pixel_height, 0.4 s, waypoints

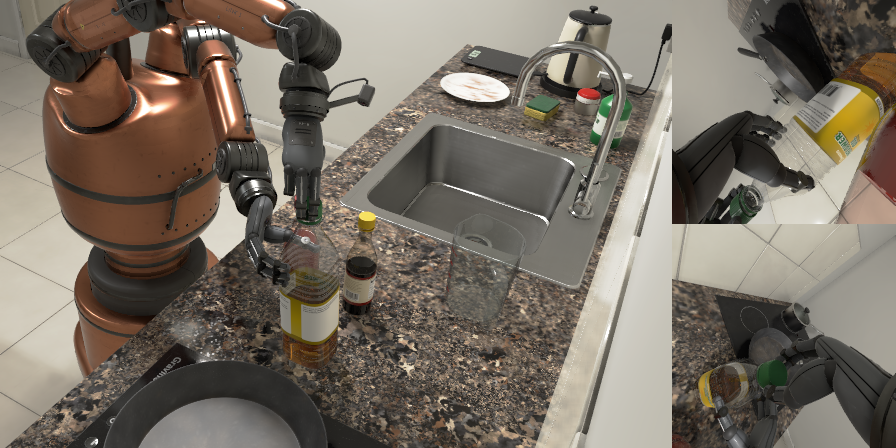R -1 504 750, 0 100 -1, -2 -1 -100, 30, tips 11 18 104, 20 61 105, 6 60 105, -8 34 48. L -11 612 756, 85 17 -51, 52 -10 85, 66, tips 12 0 105, 17 -79 105, 3 -78 106, -11 -76 102. Camera 780, 4 58 81, 100 -7 0

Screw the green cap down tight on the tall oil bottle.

R306202278500500500523t501487500i500511500m500511500r500500504 L296262167500500500485t502474499i500514500m500508500r501503500
